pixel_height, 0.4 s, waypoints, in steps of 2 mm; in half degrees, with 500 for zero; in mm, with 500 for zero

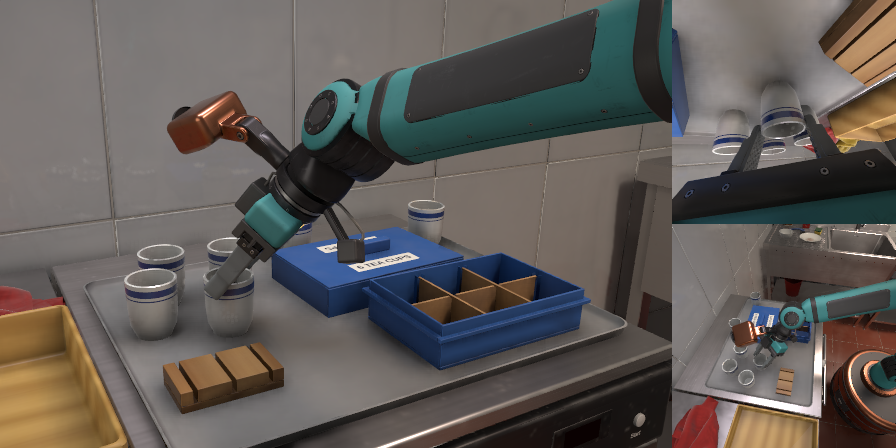R -116 289 710, -61 78 17, -27 0 -96, 56. Camera 1211, 0 30 95, 100 -2 0

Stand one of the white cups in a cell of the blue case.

R235263468500500500495
